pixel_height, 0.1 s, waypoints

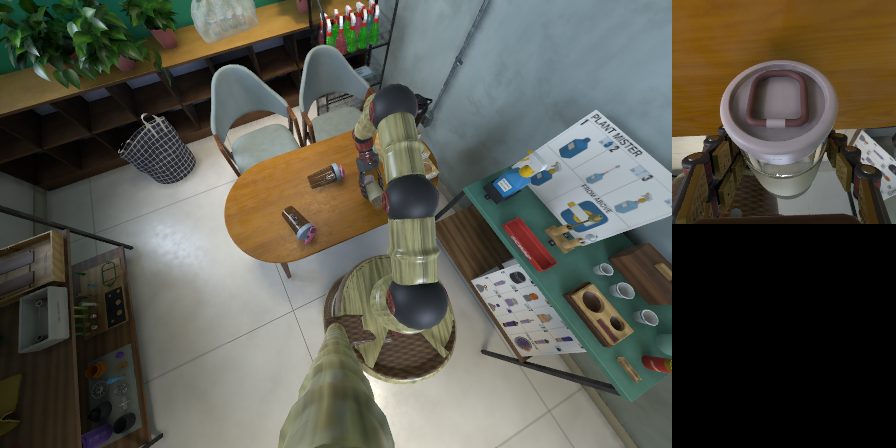R 183 961 536, 26 80 -55, 91 -1 41, 74. Camera 1058, 0 93 36, 100 0 0

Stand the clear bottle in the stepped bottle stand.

R382184113528510504491
